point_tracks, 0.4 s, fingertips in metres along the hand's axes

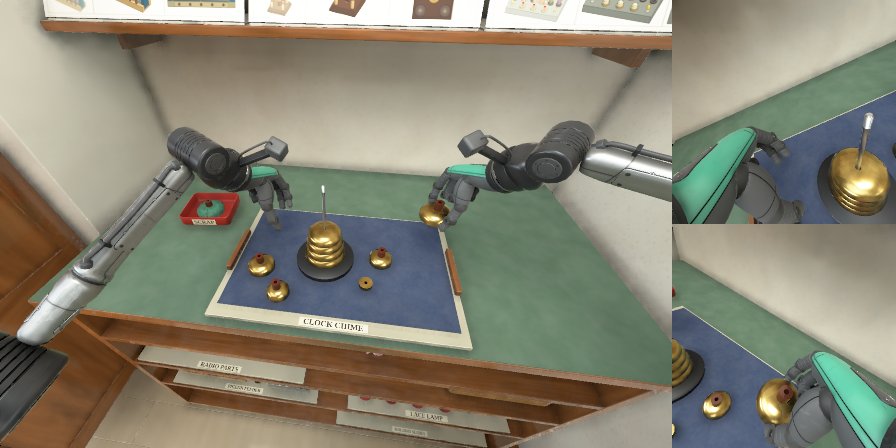R 203 -23 526, -29 72 64, -4 -67 74, 38, tips 15 10 124, 15 82 125, 6 45 63, -10 43 56, -22 42 51. L -115 -24 556, 26 74 62, -7 66 -75, 57, tips 15 -9 125, 24 -82 126, 6 -80 125, -10 -40 66, -21 -39 59. Base. Camera 483, 1 -74 -68
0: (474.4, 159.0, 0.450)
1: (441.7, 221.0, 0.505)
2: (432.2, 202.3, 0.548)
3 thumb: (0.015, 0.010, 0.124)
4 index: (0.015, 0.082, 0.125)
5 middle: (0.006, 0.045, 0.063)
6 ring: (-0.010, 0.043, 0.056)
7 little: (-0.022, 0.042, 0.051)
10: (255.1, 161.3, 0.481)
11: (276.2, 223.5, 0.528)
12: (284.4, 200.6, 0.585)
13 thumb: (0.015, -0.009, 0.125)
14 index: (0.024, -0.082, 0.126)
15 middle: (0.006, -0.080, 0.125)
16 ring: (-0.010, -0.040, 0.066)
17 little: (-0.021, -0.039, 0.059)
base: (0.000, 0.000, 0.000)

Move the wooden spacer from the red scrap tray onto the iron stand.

0: (474.6, 158.9, 0.449)
1: (440.6, 218.4, 0.510)
2: (433.5, 204.4, 0.542)
3 thumb: (0.017, 0.039, 0.119)
4 index: (0.018, 0.053, 0.119)
6 ring: (-0.011, 0.043, 0.056)
7 little: (-0.021, 0.041, 0.051)
10: (230.4, 157.5, 0.520)
11: (254.0, 213.3, 0.574)
12: (253.8, 196.6, 0.624)
13 thumb: (0.015, -0.015, 0.125)
14 index: (0.024, -0.077, 0.126)
15 middle: (0.006, -0.077, 0.125)
17 little: (-0.021, -0.039, 0.058)
